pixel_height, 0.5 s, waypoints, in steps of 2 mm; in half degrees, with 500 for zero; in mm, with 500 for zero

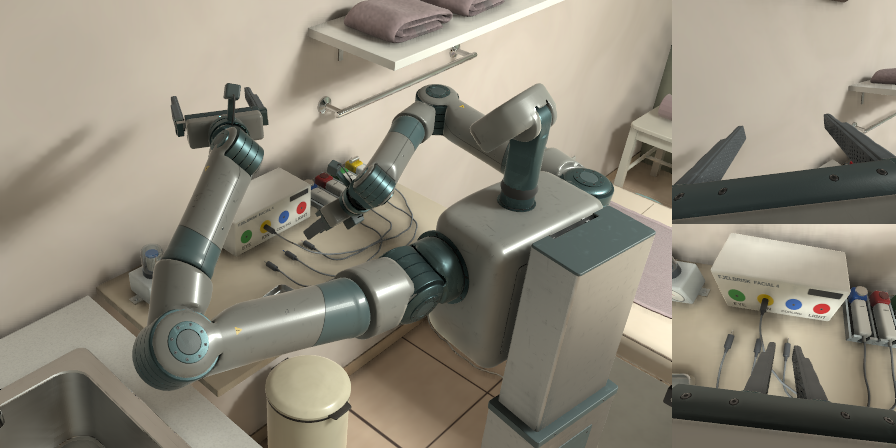R -15 1037 1468, -47 76 44, 69 1 73, 28. L -214 641 1327, -28 9 95, 96 -3 29, 128. Camera 2020, 2 57 82, 100 -3 0

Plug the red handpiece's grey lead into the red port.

R310242464500500499500 L211099689500500500500
